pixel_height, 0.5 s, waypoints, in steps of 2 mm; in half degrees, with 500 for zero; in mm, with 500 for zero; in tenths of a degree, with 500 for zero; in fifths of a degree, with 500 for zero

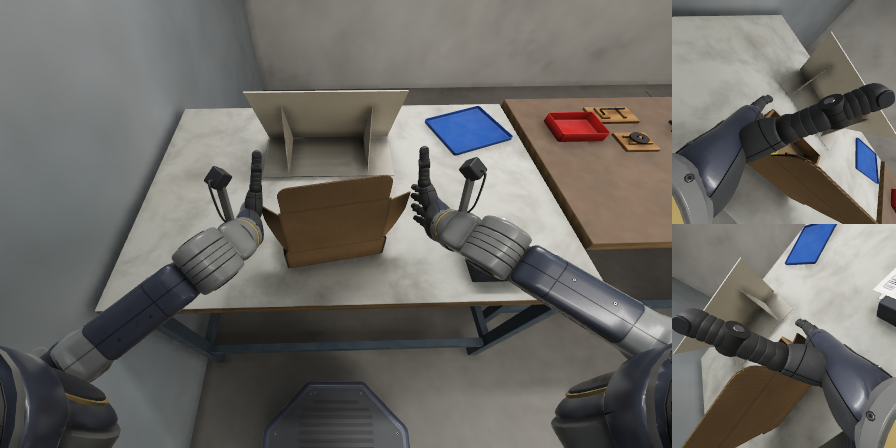R 104 462 375, -83 37 41, 55 45 70, 96, tips 122 1 31, 27 144 96, 4 154 101, -18 145 98, -38 123 85. L -91 464 370, 74 39 55, 68 -46 -58, 96, tips 123 -3 33, 27 -143 97, 4 -153 102, -18 -145 97, -38 -123 85. Base. Head 0 55. Camera 1462, 0 82 57, 100 0 0

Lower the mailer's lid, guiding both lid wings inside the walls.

R390203504507485501500t500500500i500500499m500500500r500500500l500500500 L287207504510491500499t500503499i500500499m500500499r500500500l500500499 B500500500 E500500
